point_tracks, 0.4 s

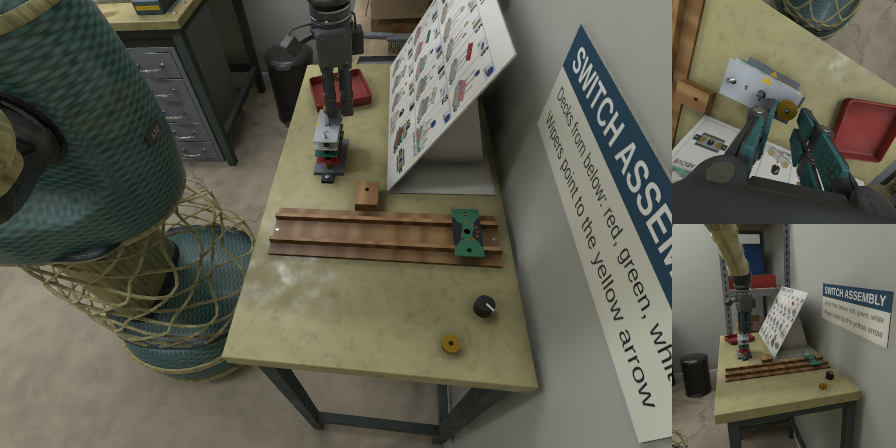R 5 -231 691, 8 60 80, -7 -79 60, 29. Camera 521, -8 -60 -80
0: (331.7, 36.4, 0.596)
1: (338.5, 108.2, 0.676)
2: (336.4, 92.7, 0.706)

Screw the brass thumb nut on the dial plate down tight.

0: (326.7, 33.5, 0.604)
1: (344.2, 100.1, 0.691)
2: (322.2, 93.7, 0.709)
